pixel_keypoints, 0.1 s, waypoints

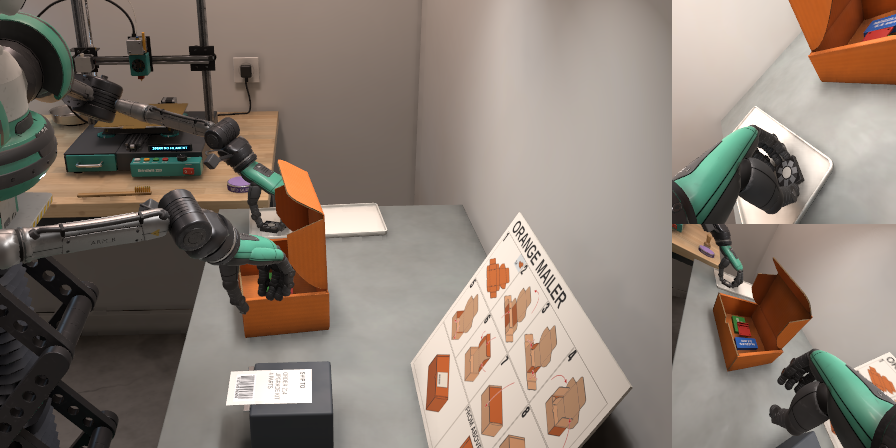R -122 110 1140, 9 85 51, 62 -45 65, 30, tips 15 24 124, 21 69 126, 5 69 126, -13 70 121, -28 72 109. L -142 -2 1679, 3 91 41, -96 -9 27, 35, tips 15 -21 124, 21 -70 126, 4 -71 126, -13 -65 122, -28 -66 109. Base. Camera 1571, -1 -91 -41

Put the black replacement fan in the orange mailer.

R405506500406621499430594501t500500500i500500499m500500500l499500500 L430408495426485494444487496t501484497i500510498m500506499r500500500l500500500 B500501500
